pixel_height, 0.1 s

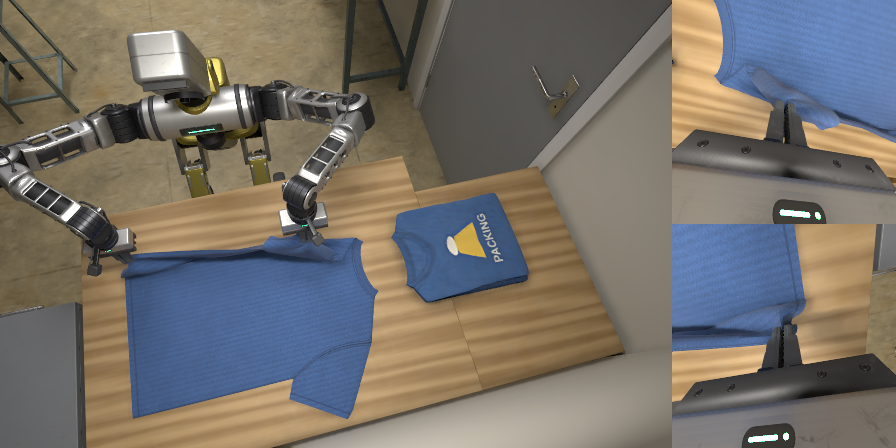R -534 1126 349, 2 100 -9, -97 0 -23, 3. L -50 1052 388, 3 99 -13, -97 0 -23, 4. Base. Camera 1223, 2 93 38, 100 -3 0

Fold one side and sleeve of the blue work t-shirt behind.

R127255097500498500501 L306232171500499500496 B507500494
